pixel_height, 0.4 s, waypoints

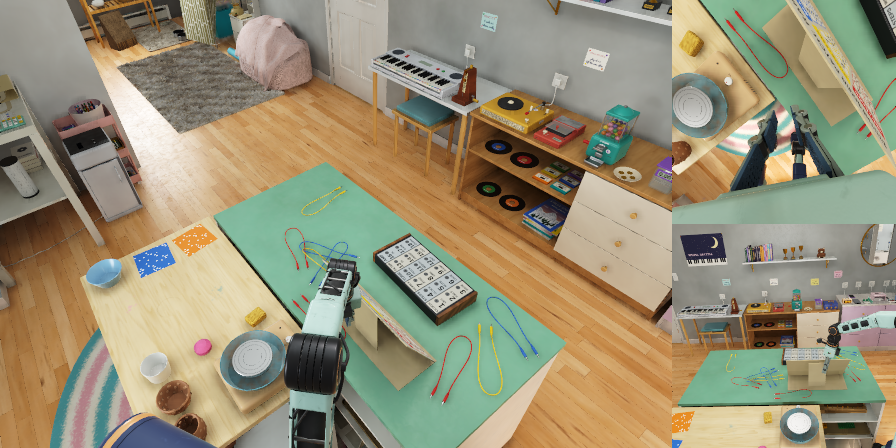R -48 1091 737, -5 99 17, 97 1 24, 26. Base. Camera 1342, -4 68 73, 100 6 0

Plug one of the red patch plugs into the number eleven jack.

R318305185516480506500
